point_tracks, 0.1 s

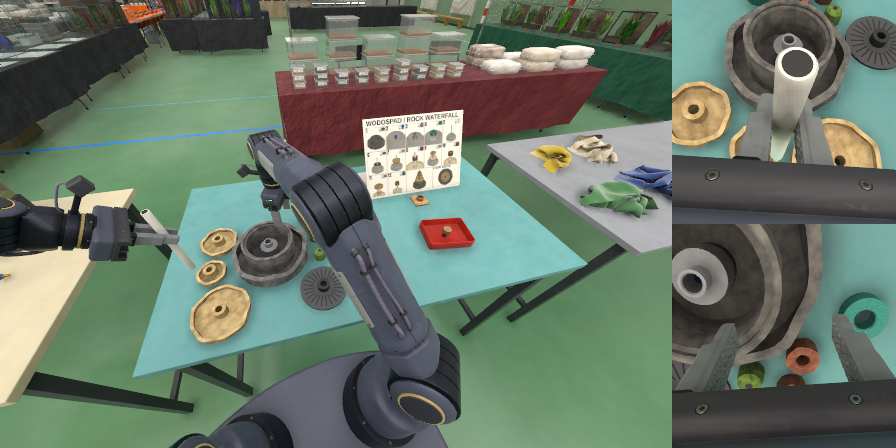R -164 -30 693, 0 68 73, 13 -73 68, 71. L -365 26 496, 62 11 78, 59 59 -55, 15. Base. Head -21 47. Camera 607, 0 -68 -73
0: (274.2, 181.7, 0.605)
1: (277.4, 224.1, 0.662)
2: (286.0, 203.5, 0.723)
10: (90.7, 230.4, 0.403)
11: (171.7, 239.8, 0.487)
12: (168.8, 230.1, 0.506)
base: (0.000, 0.000, 0.000)
head: (-0.375, 0.820)

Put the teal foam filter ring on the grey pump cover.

0: (286.4, 173.3, 0.636)
1: (287.5, 214.4, 0.694)
2: (296.6, 195.7, 0.754)
10: (90.5, 230.4, 0.402)
11: (171.0, 238.0, 0.490)
12: (169.2, 231.9, 0.502)
